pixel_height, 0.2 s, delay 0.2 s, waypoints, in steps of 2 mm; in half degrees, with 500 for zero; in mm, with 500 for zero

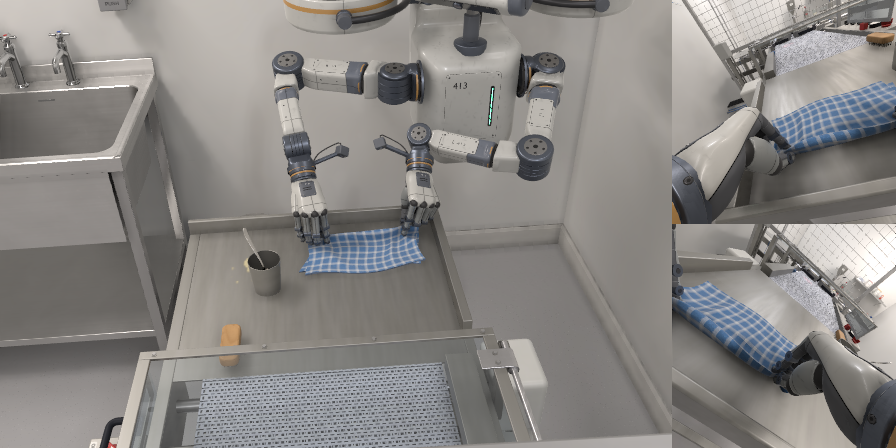R -75 919 1250, 9 98 -19, 17 -20 -96, 0, tips 16 39 125, 26 48 125, 3 49 126, -13 47 122, -28 49 110. L 116 919 1271, -28 92 -26, -22 21 95, 0, tips 16 -36 125, 17 -50 125, 6 -45 63, -10 -43 56, -22 -42 51. Camera 1837, -3 58 82, 100 5 0

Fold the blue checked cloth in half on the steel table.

R320232474501500500500t502524490i494489495m501493496r500500500l500500500 L405224474t502476490i505523488m500500500r500500500l501501500
